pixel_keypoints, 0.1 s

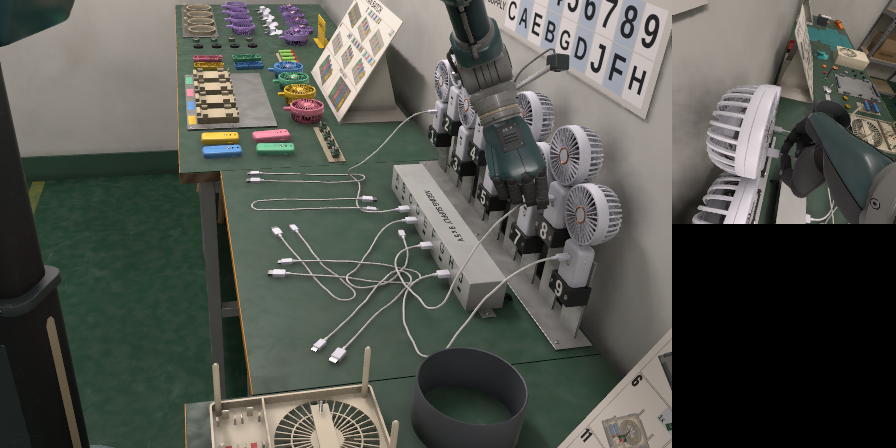R 305 -31 1016, 36 73 57, 3 61 -80, 0, tips 13 40 107, 19 52 109, 7 45 63, -11 43 56, -22 42 51. Base. Camera 1470, 4 -86 -51

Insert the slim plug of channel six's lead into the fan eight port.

R683370500699459501702470501t505502496i501499495m500499505r500499504l500500503 B500499501
